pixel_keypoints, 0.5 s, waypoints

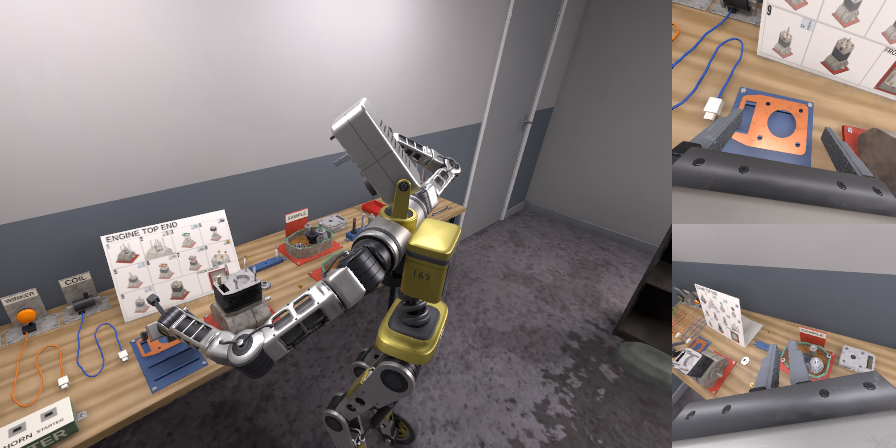R 9 -243 1401, -81 37 46, 28 -44 85, 14. L -526 322 1101, -49 33 81, 77 -27 58, 110. Base. Camera 893, 4 -88 -47

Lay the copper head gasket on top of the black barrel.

L334659536350651532308678534 B500500500
